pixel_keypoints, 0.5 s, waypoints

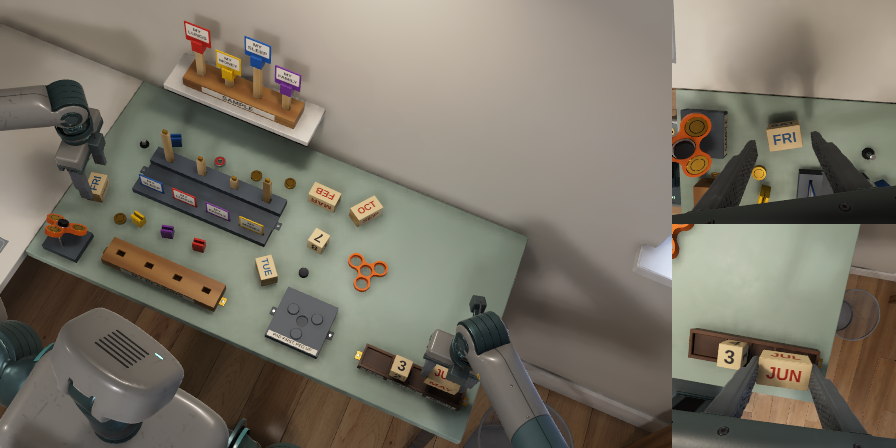R 210 299 1468, -11 44 89, 93 37 -7, 65. L -517 -101 1611, -9 46 88, 18 -86 47, 76. Base. Camera 2269, 9 -46 -88

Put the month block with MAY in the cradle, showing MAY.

R626714515594730514630752512 L247382500 B500500500
